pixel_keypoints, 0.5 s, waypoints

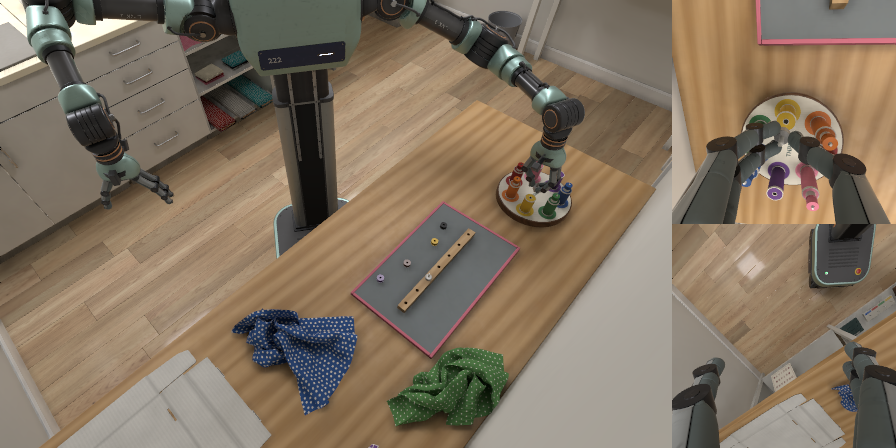R -487 -59 1052, 3 60 80, 99 -15 7, 126, tips 0 -75 146, 12 74 147, -12 74 147. L 574 -113 1220, 8 65 76, -70 -50 51, 6, tips 0 13 145, 12 -12 147, -12 -9 146. Base. Camera 1056, -3 -61 -80

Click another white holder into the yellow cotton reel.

R281411500272469500332457500 L710391501695437499701442503t500492497i500508497m500505498 B500500500
